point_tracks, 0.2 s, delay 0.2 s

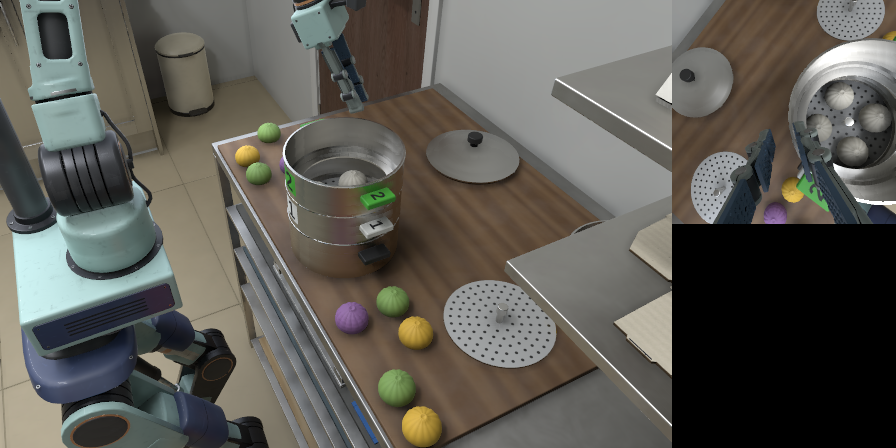R 36 -232 1037, 40 75 53, -25 65 -72, 26. Base. Camera 789, -1 -75 -67
0: (327.9, 34.4, 0.974)
1: (357.6, 89.2, 1.054)
2: (351.8, 101.5, 1.021)
base: (0.000, 0.000, 0.000)

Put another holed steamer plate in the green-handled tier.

0: (328.5, 20.6, 1.038)
1: (347.4, 72.3, 1.135)
2: (347.0, 86.6, 1.087)
